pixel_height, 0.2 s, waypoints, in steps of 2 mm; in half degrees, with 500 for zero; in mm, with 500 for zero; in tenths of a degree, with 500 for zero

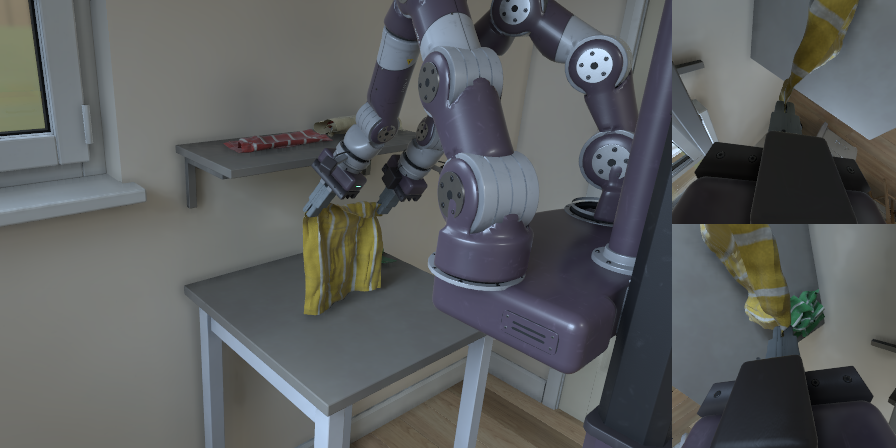R 125 406 1207, -38 84 39, -42 -53 74, 3. L -30 371 1072, -51 84 18, 63 51 -58, 2. Base. Camera 1407, 2 35 94, 100 -5 0

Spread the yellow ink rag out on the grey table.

R383207499500497497497 L312209517492498506499 B500500500
